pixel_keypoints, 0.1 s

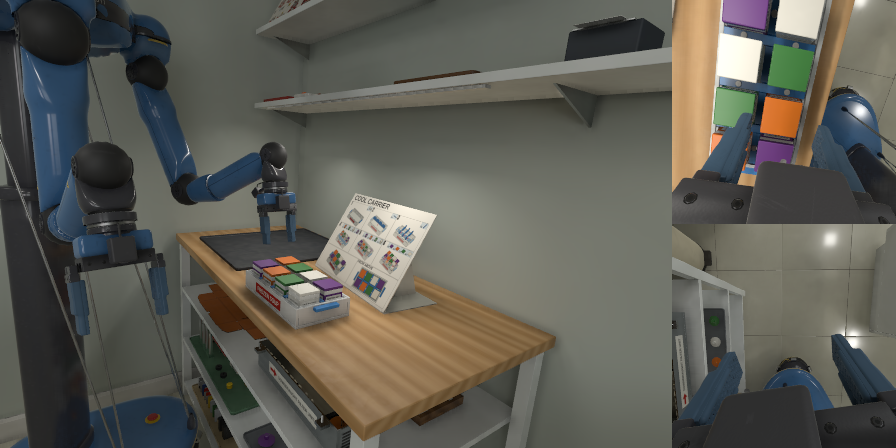R -312 136 555, 15 99 -2, -71 10 -70, 94. L -154 40 1019, 6 100 3, -81 7 -58, 64. Base. Camera 1232, 6 -98 -20

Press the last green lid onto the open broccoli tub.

done
